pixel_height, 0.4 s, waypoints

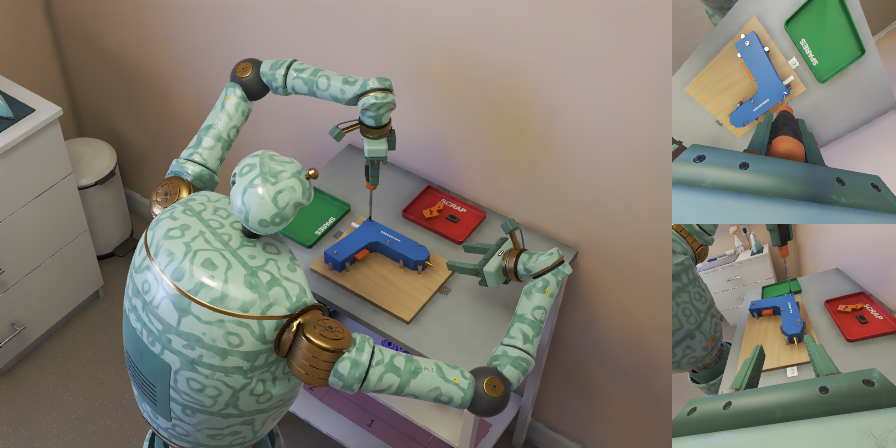R 260 1391 1311, -73 41 55, 60 1 80, 56. L 78 1316 1493, 0 100 0, -5 0 100, 31. Base. Camera 1514, 0 70 71, 100 0 0

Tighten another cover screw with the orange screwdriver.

R460256123 L372175193500611500469 B500500500
